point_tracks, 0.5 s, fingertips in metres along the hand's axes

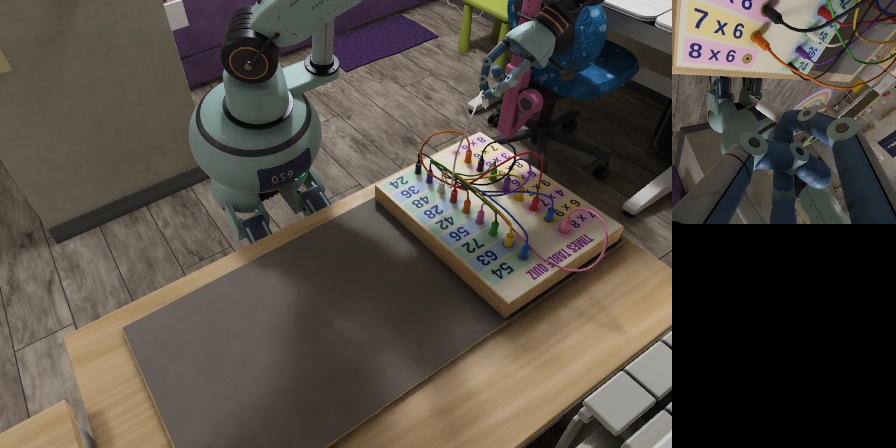R 304 -264 1044, -62 71 32, -63 -21 -75, 12, tips 0 29 103, 7 2 144, -6 3 143. Base. Camera 780, -7 -69 -72
0: (532.5, 40.8, 1.005)
1: (491.0, 93.7, 1.056)
2: (484.4, 87.3, 1.032)
3 thumb: (0.000, 0.029, 0.103)
4 index: (0.007, 0.002, 0.144)
5 middle: (-0.006, 0.003, 0.143)
base: (0.000, 0.000, 0.000)

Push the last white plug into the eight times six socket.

0: (510.7, 79.9, 1.057)
1: (472.1, 128.7, 1.105)
2: (465.0, 122.8, 1.085)
4 index: (-0.005, 0.001, 0.137)
5 middle: (0.005, 0.001, 0.138)
